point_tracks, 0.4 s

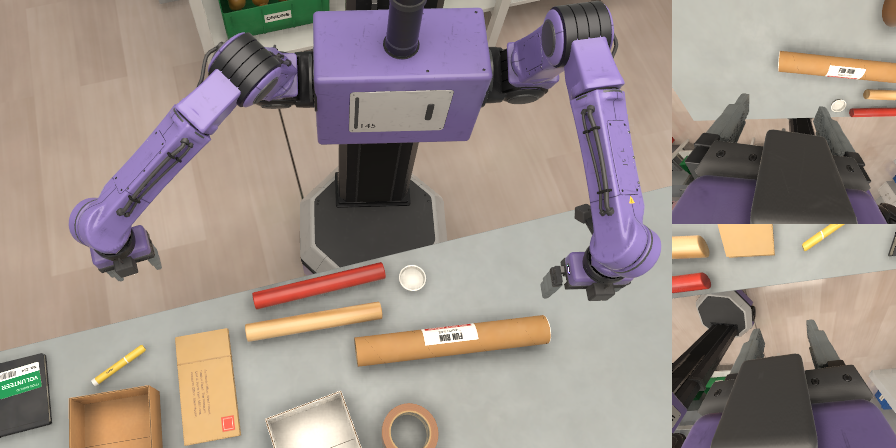R -375 81 1229, 0 38 92, -95 29 -12, 62. L 418 111 1132, 0 38 92, -100 3 -1, 94. Base. Camera 1377, 0 -38 -92
0: (116.7, 243.2, 1.118)
1: (157.8, 259.3, 1.234)
2: (115.0, 272.3, 1.224)
10: (601.0, 264.7, 1.021)
11: (542.5, 287.9, 1.132)
12: (607.9, 286.2, 1.133)
base: (0.000, 0.000, 0.000)

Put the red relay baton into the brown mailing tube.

0: (167.9, 250.2, 1.147)
1: (198.3, 257.1, 1.270)
2: (166.5, 286.5, 1.246)
10: (601.0, 265.0, 1.021)
11: (542.5, 288.3, 1.132)
12: (607.9, 286.5, 1.133)
